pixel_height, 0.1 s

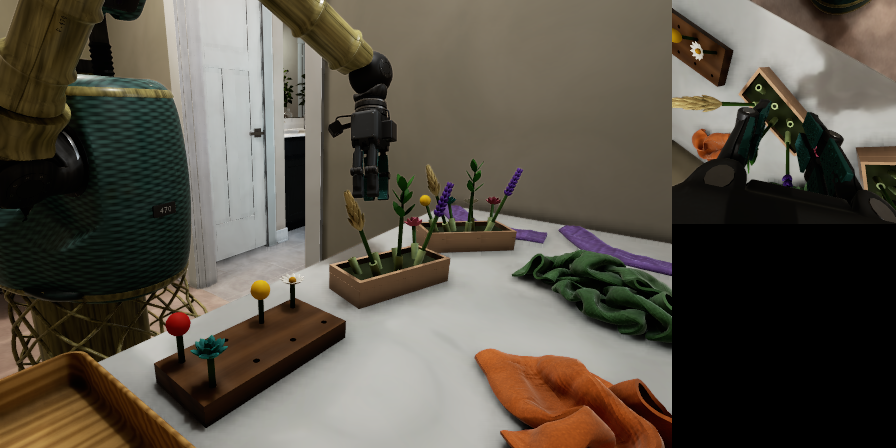R 72 162 773, 2 94 -34, 44 29 85, 45. Camera 334, 1 29 96, 100 -2 0

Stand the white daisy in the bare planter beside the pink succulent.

R349191175508500501502
